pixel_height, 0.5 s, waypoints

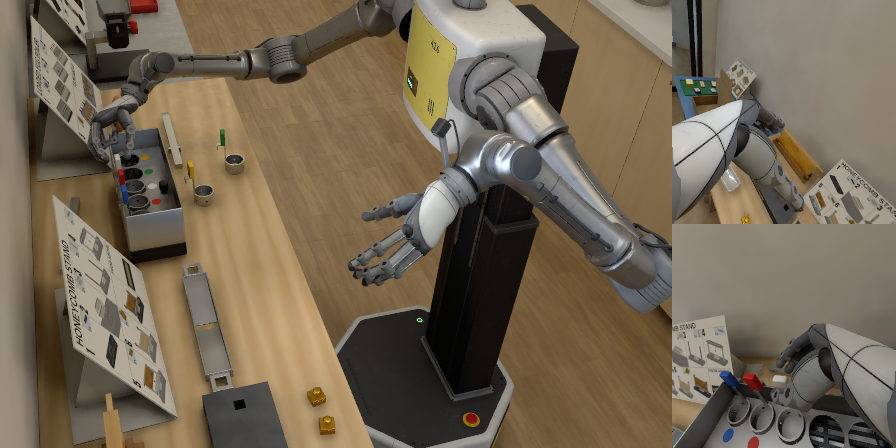R -452 1070 1468, 24 64 -73, -95 0 -31, 31, tips 15 26 134, 26 74 135, 7 74 135, -11 44 68. L 86 773 873, -82 56 12, 12 -5 99, 104, tips 9 10 133, 25 -112 135, 6 -113 135, -11 -113 131. Base. Camera 1267, 4 65 76, 100 -6 0

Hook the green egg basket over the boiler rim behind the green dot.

R148131220500508499499t500501500i500500500m500500500r500499503 L363238495500500500500 B500500500
